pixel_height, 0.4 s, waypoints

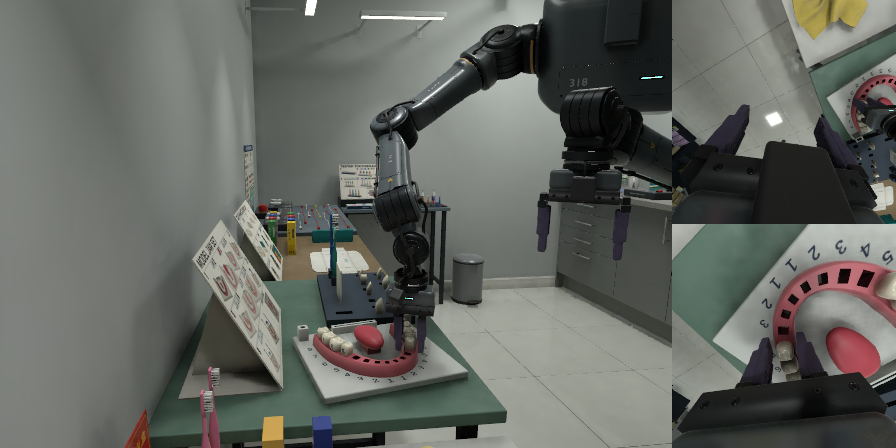R 150 411 864, 1 100 1, -96 1 27, 34. L 385 168 695, 0 100 0, -86 0 51, 94. Base. Camera 467, 0 18 98, 100 1 0

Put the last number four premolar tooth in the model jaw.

R409325096500500500500 L578246299 B500500500
